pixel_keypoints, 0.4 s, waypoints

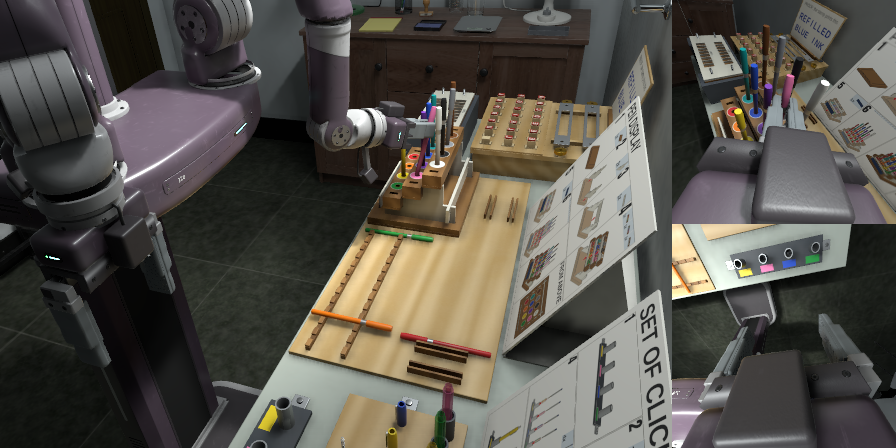R -206 90 546, 8 82 56, -35 55 -76, 94. L 172 -184 1060, 82 -10 57, 55 43 -72, 10. Base. Camera 1459, -8 -82 -56

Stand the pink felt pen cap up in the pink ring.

R254483500 L531379505585365499578360492 B500500500
